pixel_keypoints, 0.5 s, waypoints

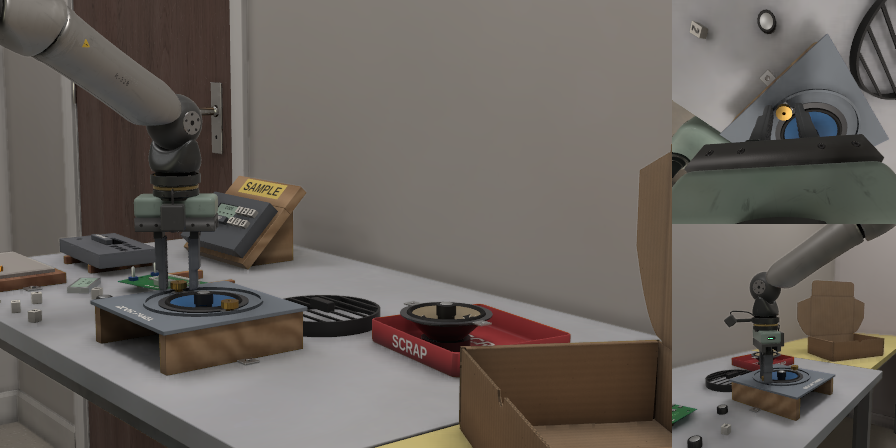R -222 80 1578, 1 99 16, 100 -1 0, 31. Camera 408, 0 -99 -16

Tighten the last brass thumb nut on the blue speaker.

R340457500332588486354577514
